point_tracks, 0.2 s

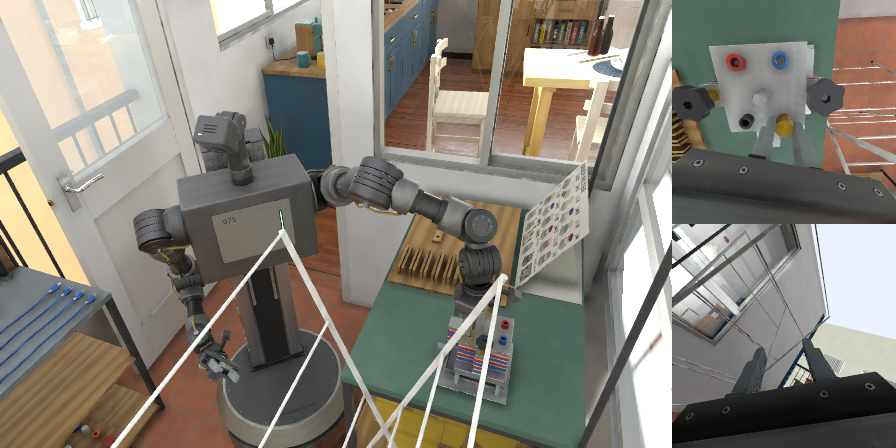R -301 408 1295, 41 -5 -91, -77 -55 -32, 50. L 328 248 1156, 6 80 59, -61 50 -61, 24. Base. Camera 1862, -6 -80 -59
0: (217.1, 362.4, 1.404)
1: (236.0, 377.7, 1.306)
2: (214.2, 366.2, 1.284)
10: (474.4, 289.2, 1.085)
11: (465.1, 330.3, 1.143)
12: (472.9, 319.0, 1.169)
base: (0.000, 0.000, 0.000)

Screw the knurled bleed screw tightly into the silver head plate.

0: (217.2, 362.4, 1.404)
1: (236.1, 377.6, 1.306)
2: (214.3, 366.2, 1.284)
10: (474.7, 289.4, 1.086)
11: (466.3, 326.5, 1.153)
12: (472.3, 322.9, 1.161)
